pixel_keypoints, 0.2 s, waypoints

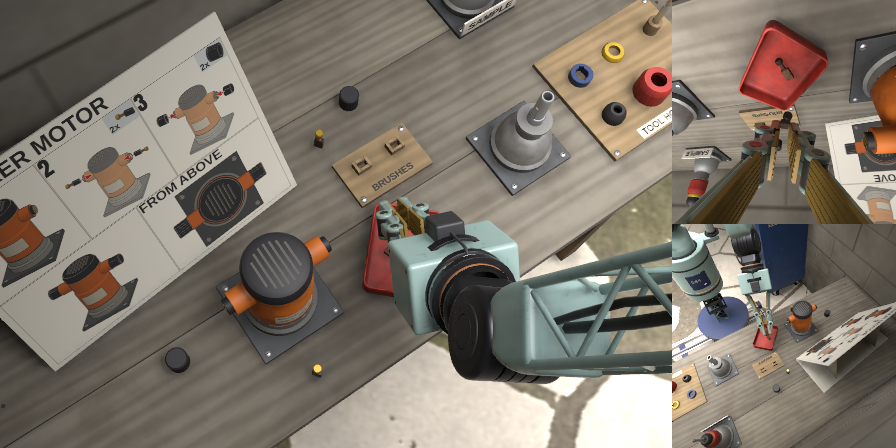R 81 -11 1008, -22 -33 92, -97 20 -16, 12. Base. Camera 1059, 4 -35 -94

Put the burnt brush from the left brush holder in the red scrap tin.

R596538540576494537562498539 B500500500
